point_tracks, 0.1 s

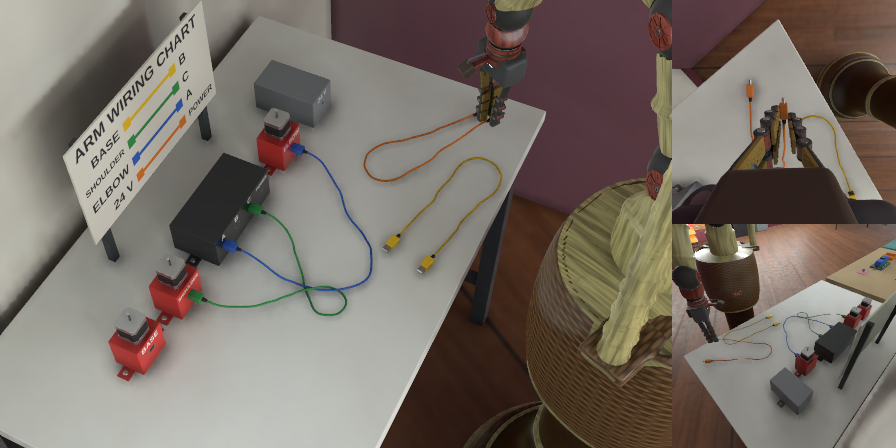R 311 -219 1953, 1 59 81, 52 69 -51, 11. Base. Camera 2338, -1 -60 -80
0: (498.3, 70.2, 1.856)
1: (486.0, 108.2, 1.961)
2: (495.5, 118.1, 1.945)
base: (0.000, 0.000, 0.000)

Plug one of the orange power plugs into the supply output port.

0: (473.6, 66.3, 1.857)
1: (463.5, 107.6, 1.957)
2: (471.9, 111.9, 1.950)
